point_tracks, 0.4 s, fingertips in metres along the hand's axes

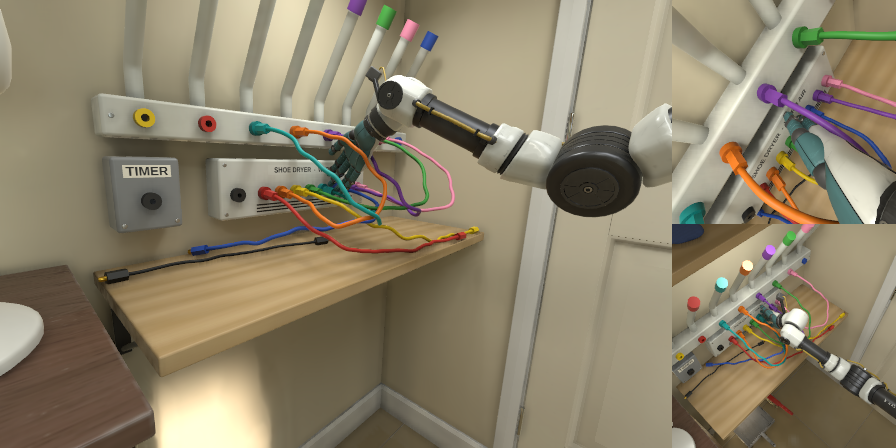R -43 -138 694, -93 36 -3, 10 34 94, 30, tips 56 104 74, 26 144 97, 4 154 102, -19 146 94, -40 123 85. Base. Camera 979, 3 -98 -20
0: (366.7, 139.6, 0.698)
1: (313.0, 152.8, 0.671)
2: (316.7, 164.9, 0.718)
3 thumb: (0.056, 0.104, 0.074)
4 index: (0.026, 0.144, 0.097)
5 middle: (0.004, 0.154, 0.102)
6 ring: (-0.019, 0.146, 0.094)
7 little: (-0.040, 0.123, 0.085)
base: (0.000, 0.000, 0.000)

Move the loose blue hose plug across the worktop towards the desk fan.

0: (367.4, 144.9, 0.698)
1: (313.8, 156.2, 0.667)
2: (315.6, 166.3, 0.715)
6 ring: (-0.009, 0.146, 0.096)
